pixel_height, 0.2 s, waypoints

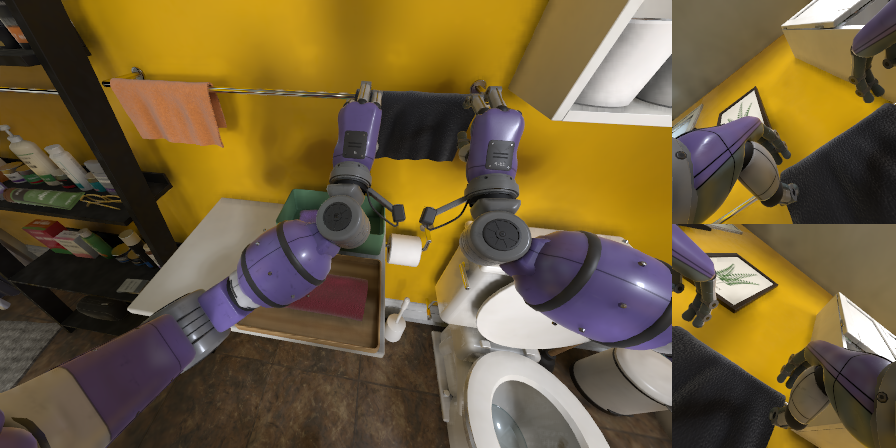R 234 149 409, 16 10 98, 2 -100 10, 36, tips 15 21 124, 24 73 126, 6 73 125, -10 40 66. L 61 150 438, 16 10 98, -2 100 -10, 36, tips 15 -21 124, 24 -73 126, 7 -72 125, -10 -40 66. Base. Head 9 45. Camera 534, 0 70 71, 100 0 0

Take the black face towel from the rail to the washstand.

R468112395505500499501t500501499i500500499m500500500r500500500 L368107395505500499500t500501500i500500500r500500500 B500500500 E501500
